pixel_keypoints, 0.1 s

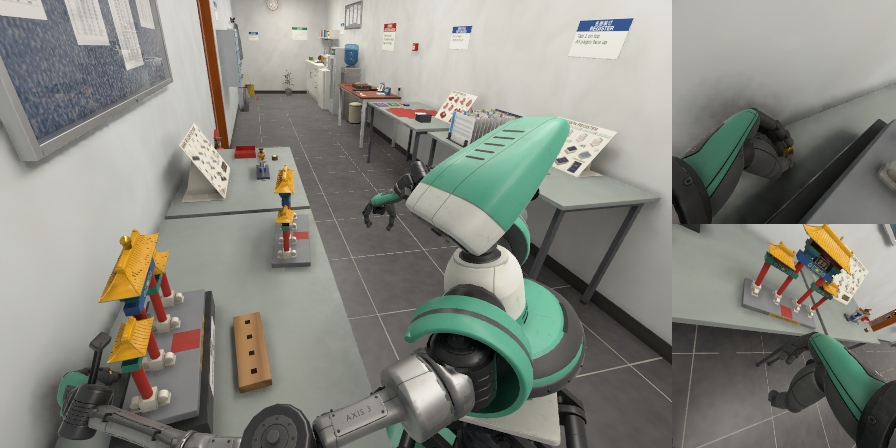R 145 4 1086, -3 87 50, -92 -22 31, 51, tips 15 14 124, 24 80 125, 7 80 125, -10 41 66, -21 39 59. L -496 331 703, 1 26 96, 100 1 -2, 9, tips 15 -33 124, 24 -58 126, 6 -57 125, -10 -40 61, -21 -39 55. Base. Camera 672, 3 -87 -50

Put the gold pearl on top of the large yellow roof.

R545452500t500500500i500500500m500500500r500500500l501500499 L228743500278725500269724500t501488496i499507498m500505498r500500498l500500499 B500500500
